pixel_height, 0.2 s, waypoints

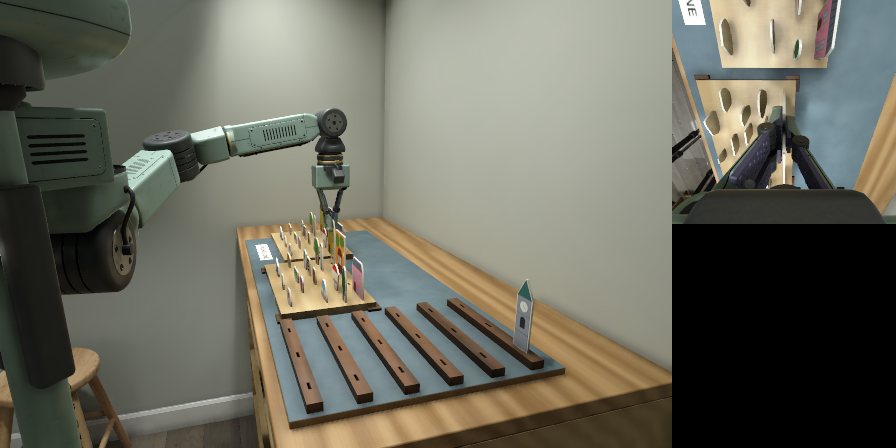R -15 236 1012, 0 100 0, 96 0 27, 2. Base. Camera 369, 0 23 97, 100 1 0

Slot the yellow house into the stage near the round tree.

R330226126500501500498 B500500500
